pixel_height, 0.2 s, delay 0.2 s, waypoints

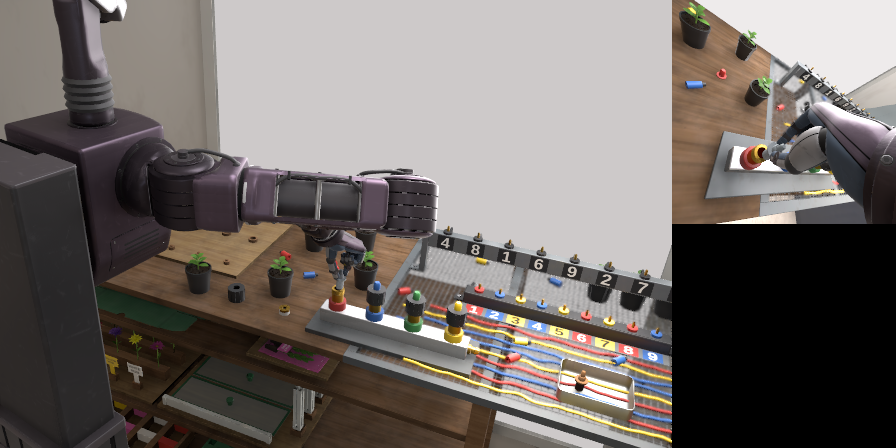R 41 641 1047, 0 100 0, 75 0 66, 3, tips 13 28 104, 13 50 105, 5 38 55, -9 35 48, -18 35 44. Base. Camera 773, 2 45 89, 100 -5 0

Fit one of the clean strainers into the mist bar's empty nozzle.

R339272130500499500497t500505498i501494498m500500500r501499501l500500500 B500500501
